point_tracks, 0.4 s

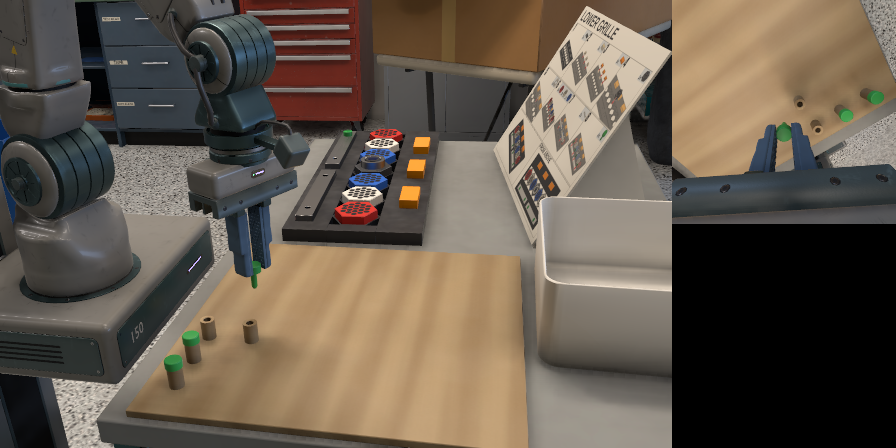R -92 40 786, 5 91 40, -67 33 -66, 16. Camera 1276, -5 -91 -41
0: (240.1, 155.2, 0.738)
1: (263.5, 253.5, 0.798)
2: (239.2, 265.1, 0.774)

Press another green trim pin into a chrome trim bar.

0: (265.3, 122.4, 0.829)
1: (280.2, 214.4, 0.884)
2: (268.3, 219.8, 0.871)
